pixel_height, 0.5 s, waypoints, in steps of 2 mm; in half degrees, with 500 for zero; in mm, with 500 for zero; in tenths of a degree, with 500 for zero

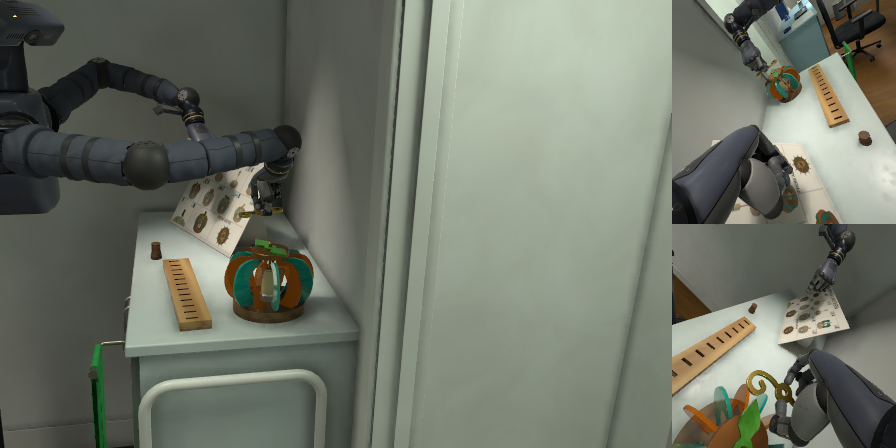R -157 430 1495, 1 100 1, -43 0 90, 13, tips 18 27 107, 17 65 108, 6 45 63, -10 42 56, -22 41 51. L -385 411 1880, 0 100 0, -61 0 79, 0, tips 21 -44 80, 17 -48 125, 6 -43 74, -10 -40 66, -22 -39 59. Base. Camera 1592, 1 28 96, 100 -5 0

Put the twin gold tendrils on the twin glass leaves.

R270233568499495500487t500505497i501492497m500500500r500499501l500500500 L198169590t501499501i500500500m500500500r501500501l500500500 B500500500
